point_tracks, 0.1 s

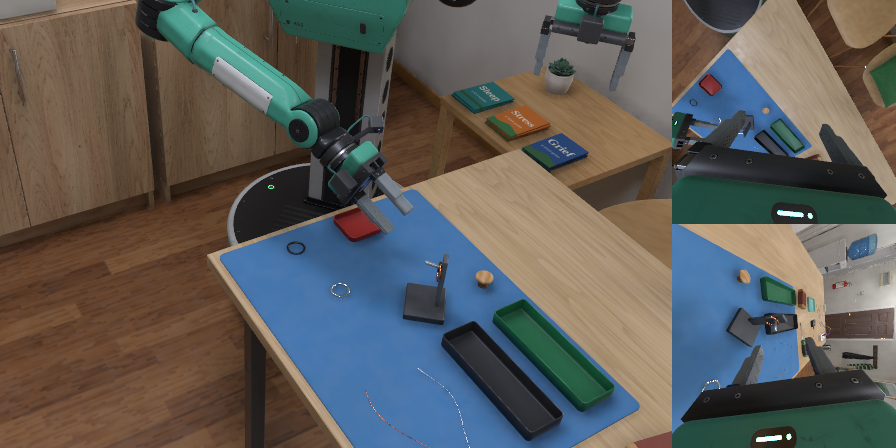R 97 -12 1380, 65 75 -11, 36 -44 -82, 62. L 387 -242 1350, -7 76 65, 95 24 -18, 110. Camera 1039, 7 -76 -65
0: (346.2, 161.5, 1.394)
1: (383.6, 226.3, 1.414)
2: (404.6, 204.1, 1.347)
10: (595.3, 3.9, 1.272)
11: (616.1, 81.3, 1.339)
12: (535.0, 64.7, 1.362)

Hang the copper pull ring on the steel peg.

0: (340.3, 144.1, 1.387)
1: (378.0, 209.4, 1.407)
2: (398.9, 186.4, 1.340)
10: (595.4, 4.0, 1.273)
11: (616.3, 81.4, 1.339)
12: (535.2, 64.9, 1.362)
